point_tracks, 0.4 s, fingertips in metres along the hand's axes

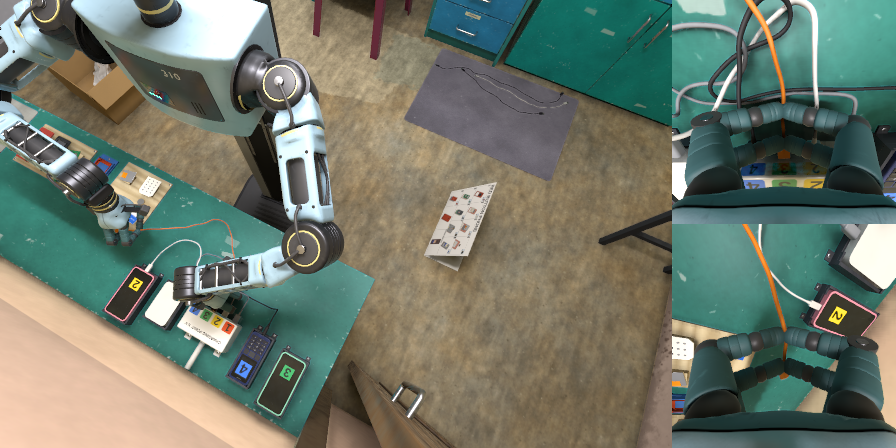R -526 23 908, -1 53 85, -5 85 -53, 0, tips 19 -6 108, 19 7 109, -19 6 108, -19 -6 108. L -305 195 949, 2 30 95, 87 45 -17, 0, tips 19 4 110, 19 -7 110, -19 -6 107, -19 6 107. Base. Camera 1774, -1 -32 -95
0: (108.7, 205.8, 0.806)
1: (135.0, 228.5, 0.914)
2: (132.4, 235.1, 0.903)
3 thumb: (0.019, -0.006, 0.108)
4 index: (0.019, 0.007, 0.109)
5 middle: (-0.019, 0.006, 0.108)
6 ring: (-0.019, -0.006, 0.108)
10: (207.0, 288.8, 0.835)
11: (226.5, 296.0, 0.947)
12: (220.5, 292.5, 0.951)
13 thumb: (0.019, 0.004, 0.110)
14 index: (0.019, -0.007, 0.110)
15 middle: (-0.019, -0.006, 0.107)
16 ring: (-0.019, 0.006, 0.107)
base: (0.000, 0.000, 0.000)

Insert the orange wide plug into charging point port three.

0: (108.2, 207.2, 0.806)
1: (134.7, 229.6, 0.914)
2: (132.0, 236.4, 0.903)
3 thumb: (0.019, 0.001, 0.104)
4 index: (0.019, -0.002, 0.101)
5 middle: (-0.019, -0.002, 0.102)
6 ring: (-0.019, 0.002, 0.102)
10: (206.9, 289.2, 0.833)
11: (226.4, 296.5, 0.945)
12: (220.3, 292.9, 0.949)
13 thumb: (0.019, -0.009, 0.097)
14 index: (0.019, 0.013, 0.090)
15 middle: (-0.019, 0.007, 0.094)
16 ring: (-0.019, -0.008, 0.093)
base: (0.000, 0.000, -0.001)
